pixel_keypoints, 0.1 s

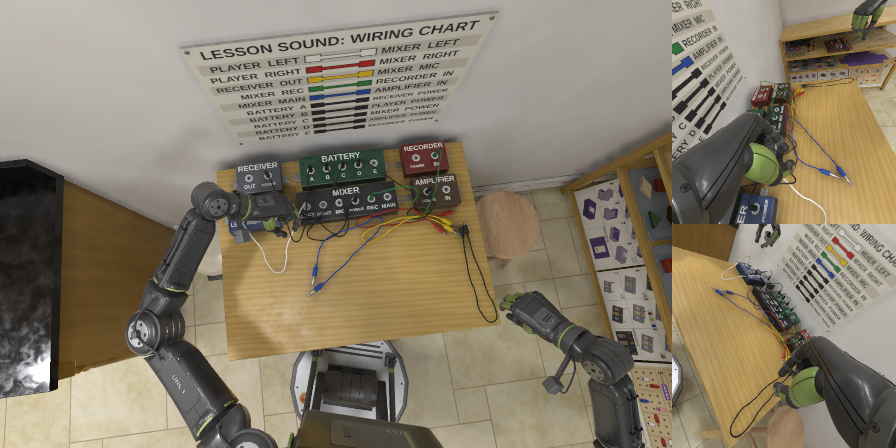R 409 211 881, -7 15 99, -63 -77 7, 1, tips 15 35 124, 16 59 125, 6 43 74, -10 40 66, -21 39 59. L -116 16 911, 21 55 81, -85 51 -13, 5, tips 15 -32 124, 16 -62 125, 6 -43 75, -10 -40 66, -21 -39 60. Base. Camera 1965, 0 -21 -98

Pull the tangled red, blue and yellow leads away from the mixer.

R674617534648612531641598529t500498501i500502501m500500500r500500501l500500500 L436465500447513500458503501t500500500i500500500m500500500r500500501l500500500 B500500500
